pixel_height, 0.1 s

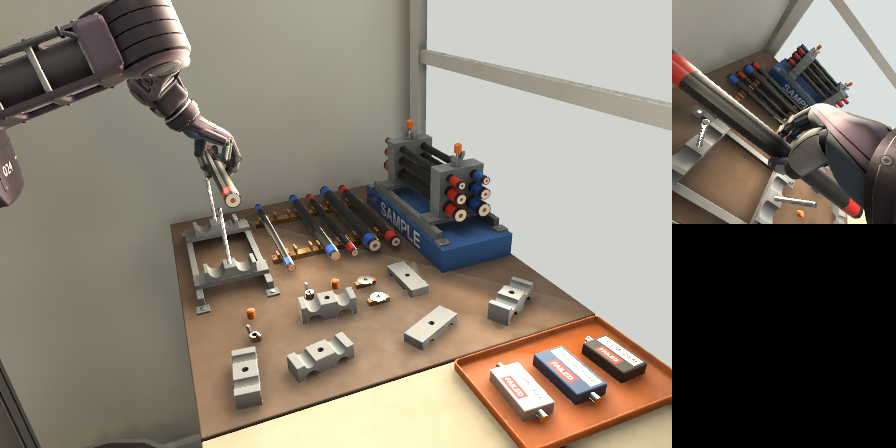R -252 335 935, -5 100 -2, 94 6 35, 22, tips 13 22 104, 20 57 106, 6 57 105, -9 35 47, -18 35 43. Base. Camera 529, -3 44 90, 100 7 0

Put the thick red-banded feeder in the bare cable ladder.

R199185175497501508485t502521493i498489497m499490496r500500500l500500500 B500500500
